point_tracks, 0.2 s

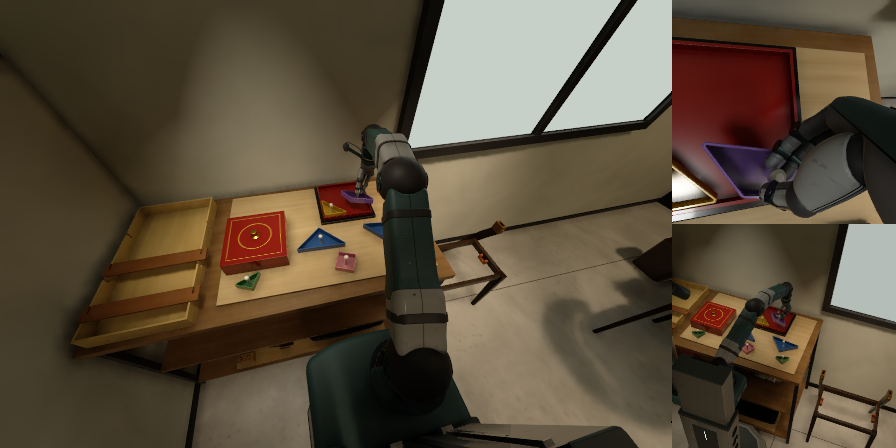R 92 -136 923, -33 89 33, 43 -17 89, 11, tips 15 33 125, 24 60 126, 6 60 125. Base. Camera 731, 0 -66 -75
0: (368.4, 161.5, 0.883)
1: (356.0, 190.1, 0.909)
2: (358.6, 189.8, 0.937)
3: (0.015, 0.033, 0.125)
4: (0.024, 0.060, 0.126)
5: (0.006, 0.060, 0.125)
base: (0.000, 0.000, 0.000)

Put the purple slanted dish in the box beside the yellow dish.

0: (361.4, 161.9, 0.882)
1: (353.0, 191.8, 0.906)
2: (354.4, 191.1, 0.932)
3: (0.015, 0.036, 0.124)
4: (0.024, 0.058, 0.125)
5: (0.006, 0.059, 0.125)
